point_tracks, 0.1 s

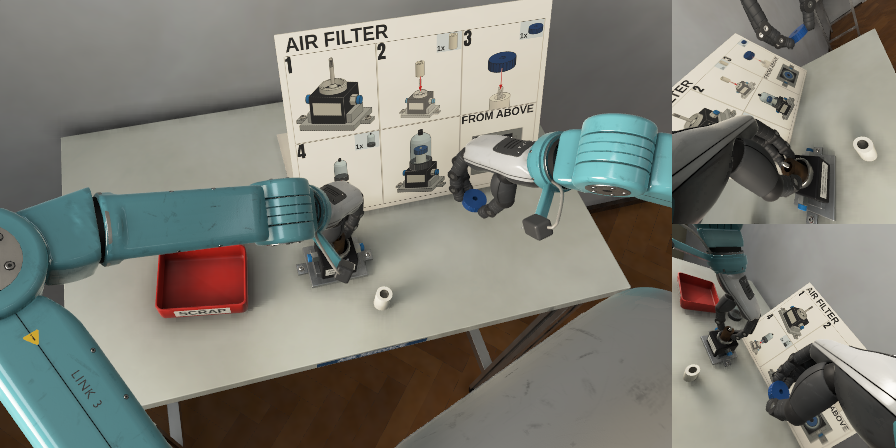R 183 -33 743, -5 50 86, -61 -70 37, 22, tips 15 27 124, 24 63 125, 6 65 125. L 1 17 816, -4 50 86, -53 72 -45, 19, tips 15 -26 124, 24 -62 125, 7 -59 126. Base. Camera 799, 5 -50 -86
0: (500.6, 141.2, 0.639)
1: (484.3, 209.0, 0.735)
2: (462.0, 187.1, 0.750)
3: (0.015, 0.027, 0.124)
4: (0.024, 0.063, 0.125)
5: (0.006, 0.065, 0.125)
10: (340.1, 189.1, 0.712)
11: (328.6, 244.8, 0.807)
12: (342.9, 225.2, 0.825)
13: (0.015, -0.026, 0.124)
14: (0.024, -0.062, 0.125)
15: (0.007, -0.059, 0.126)
base: (0.000, 0.000, 0.000)

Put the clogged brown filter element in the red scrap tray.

0: (500.6, 141.2, 0.639)
1: (480.5, 205.2, 0.737)
2: (465.7, 190.8, 0.748)
3: (0.017, 0.047, 0.118)
4: (0.023, 0.053, 0.122)
5: (0.006, 0.055, 0.121)
10: (340.1, 189.4, 0.713)
11: (331.8, 240.6, 0.811)
12: (339.6, 229.9, 0.821)
13: (0.016, -0.041, 0.120)
14: (0.023, -0.055, 0.123)
15: (0.006, -0.055, 0.123)
